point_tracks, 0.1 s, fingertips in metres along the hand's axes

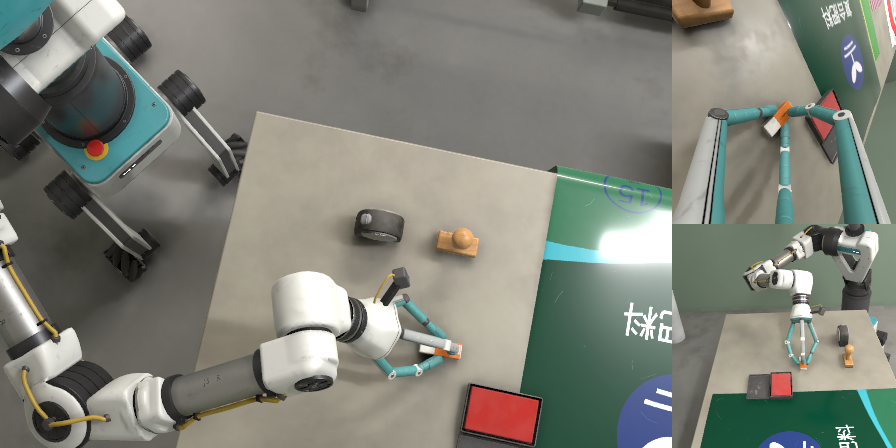R 158 184 1264, 68 28 68, 16 85 -51, 19, tips 0 -18 198, 10 6 196, -14 10 198. Camera 1292, 1 -17 -98
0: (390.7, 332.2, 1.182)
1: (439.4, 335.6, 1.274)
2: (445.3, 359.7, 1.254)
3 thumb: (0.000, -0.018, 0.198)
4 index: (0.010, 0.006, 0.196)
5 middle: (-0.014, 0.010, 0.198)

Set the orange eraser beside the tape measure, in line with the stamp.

0: (390.8, 332.2, 1.180)
1: (439.6, 335.4, 1.272)
2: (445.7, 360.1, 1.252)
3 thumb: (0.000, -0.017, 0.198)
4 index: (0.013, 0.008, 0.198)
5 middle: (-0.014, 0.007, 0.197)
